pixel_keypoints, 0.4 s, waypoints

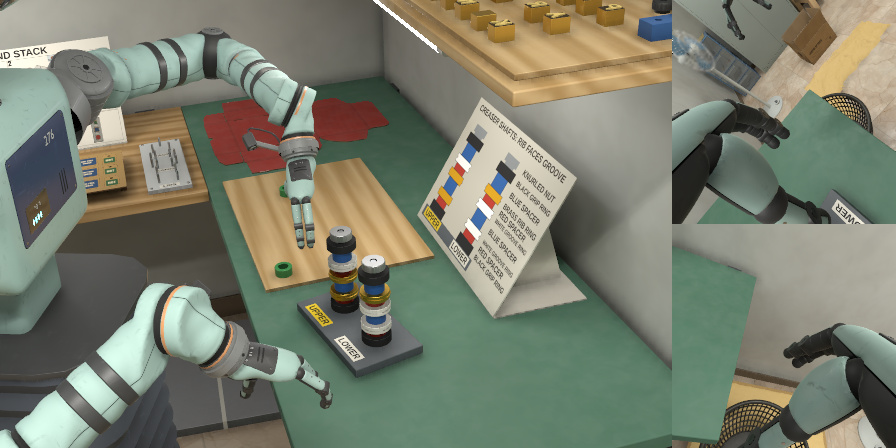R -63 210 1083, 10 65 76, 99 1 -13, 81, tips 13 -10 103, 18 89 104, 3 90 105. L -56 8 1428, 6 87 49, -18 -48 86, 70, tips 13 2 104, 20 -80 105, 5 -81 106. Base. Camera 1765, -6 -87 -49

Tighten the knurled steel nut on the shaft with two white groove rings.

R435672500410750500489754500t500500500 L458407500460487502468528498i500500500m500500500 B500500500
